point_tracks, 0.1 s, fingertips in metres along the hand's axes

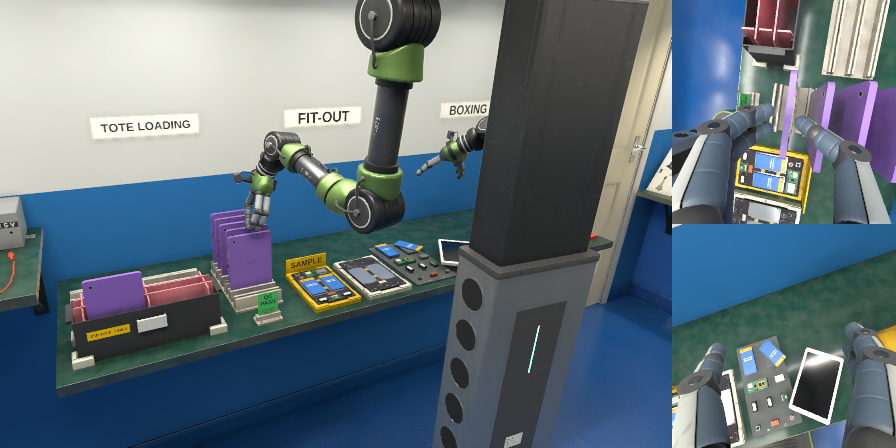R 350 -174 1611, -23 47 85, 96 -1 27, 126, tips 0 -75 146, 12 74 147, -12 74 147. L -233 -1 1304, -26 96 6, -52 -19 83, 23, tips 0 21 145, 12 -19 146, -12 -19 147. Base. Camera 1542, 3 -93 -37
0: (454.2, 150.4, 1.509)
1: (418.7, 171.3, 1.592)
2: (457.8, 172.0, 1.631)
3 thumb: (0.000, -0.075, 0.146)
4 index: (0.012, 0.074, 0.147)
5 middle: (-0.012, 0.074, 0.147)
10: (261.0, 180.2, 1.297)
11: (247.2, 221.2, 1.322)
12: (252.9, 224.2, 1.286)
13 thumb: (0.000, 0.021, 0.145)
14 index: (0.012, -0.019, 0.146)
15 middle: (-0.012, -0.019, 0.147)
base: (0.000, 0.000, 0.000)

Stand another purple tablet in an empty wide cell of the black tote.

10: (259.8, 185.4, 1.303)
11: (247.4, 226.8, 1.321)
12: (250.8, 228.6, 1.300)
13 thumb: (0.000, 0.013, 0.142)
14 index: (0.012, -0.014, 0.144)
15 middle: (-0.012, -0.013, 0.145)
